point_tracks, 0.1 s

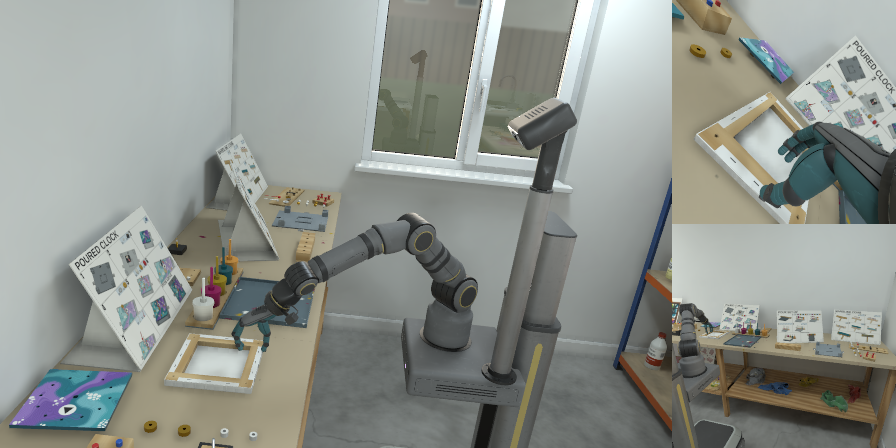R -204 297 1312, -9 94 34, -100 -9 0, 42, tips 12 11 105, 18 66 105, 3 66 105. Base. Camera 1625, 9 -94 -34
0: (252.9, 301.6, 1.271)
1: (263.9, 346.6, 1.312)
2: (238.3, 344.2, 1.312)
3: (0.012, 0.011, 0.105)
4: (0.018, 0.066, 0.105)
5: (0.003, 0.066, 0.105)
base: (0.000, 0.000, 0.000)

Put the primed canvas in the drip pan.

0: (253.2, 312.8, 1.281)
1: (263.8, 357.3, 1.321)
2: (238.5, 354.8, 1.321)
